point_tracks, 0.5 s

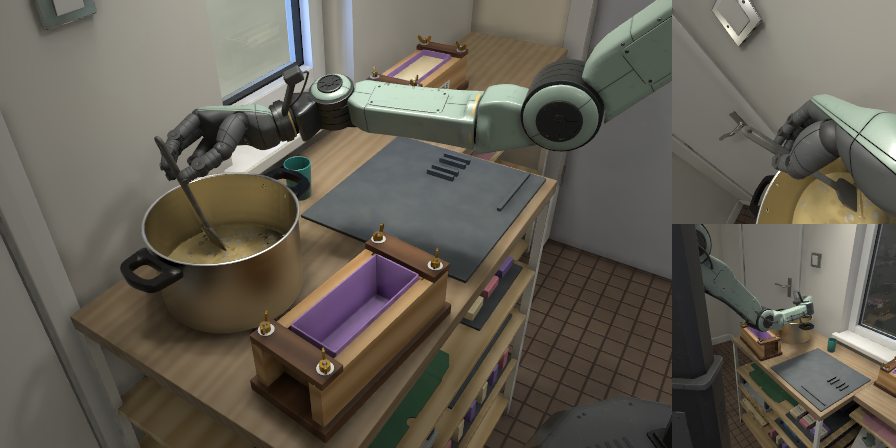R -233 -82 914, -55 73 -41, -82 -37 44, 13, tips 20 38 149, 30 70 150, 8 70 149, -13 51 67. Base. Camera 703, -4 -80 -60
0: (228.4, 115.1, 0.963)
1: (186.0, 171.7, 0.907)
2: (170.3, 164.3, 0.921)
3: (0.020, 0.038, 0.149)
4: (0.030, 0.070, 0.150)
5: (0.008, 0.070, 0.149)
6: (-0.013, 0.051, 0.067)
base: (0.000, 0.000, 0.000)

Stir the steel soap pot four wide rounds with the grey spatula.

0: (209.8, 143.7, 0.908)
1: (155.7, 196.4, 0.843)
2: (146.0, 191.9, 0.852)
3: (0.023, 0.057, 0.143)
4: (0.029, 0.060, 0.146)
5: (0.007, 0.062, 0.145)
6: (-0.013, 0.051, 0.068)
